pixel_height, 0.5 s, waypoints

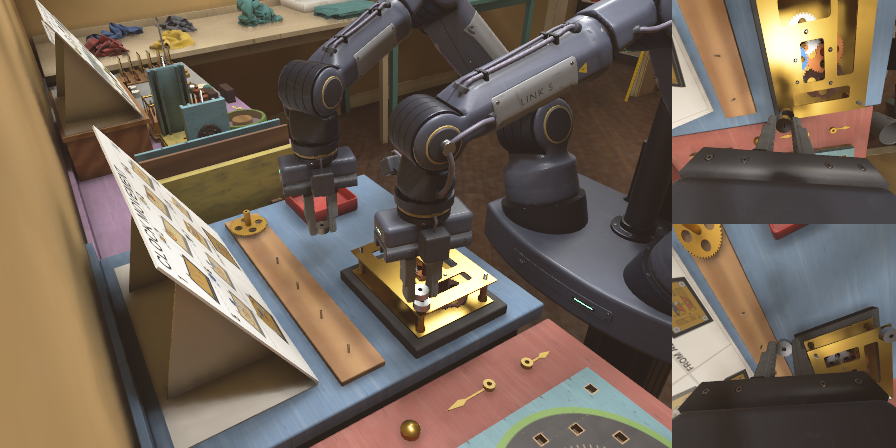R -46 452 685, 0 100 0, 97 0 22, 21. L 88 452 521, 1 100 0, 97 -1 26, 21. Base. Camera 553, -3 55 83, 100 5 0

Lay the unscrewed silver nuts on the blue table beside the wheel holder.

R315229089500625500479 L393307089500630501479 B500500500
